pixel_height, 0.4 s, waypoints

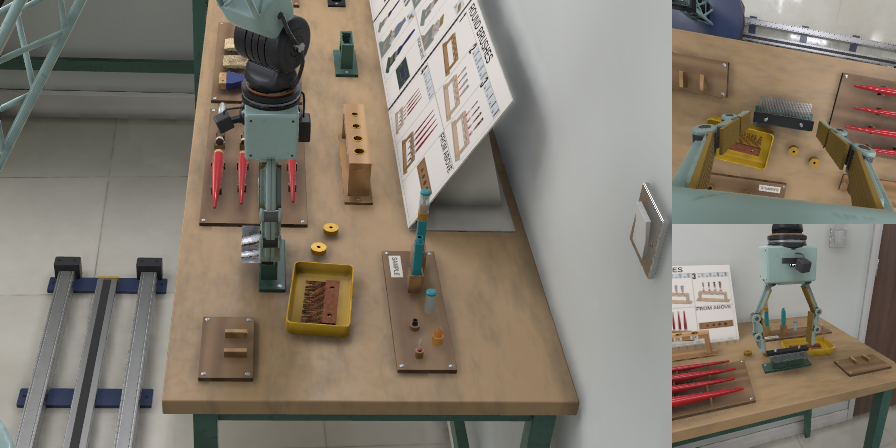R -58 1054 1499, 0 100 0, -7 0 100, 129. Base. Camera 1136, 3 57 82, 100 -5 0

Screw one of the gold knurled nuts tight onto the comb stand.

R289206102500437500460 B500500500
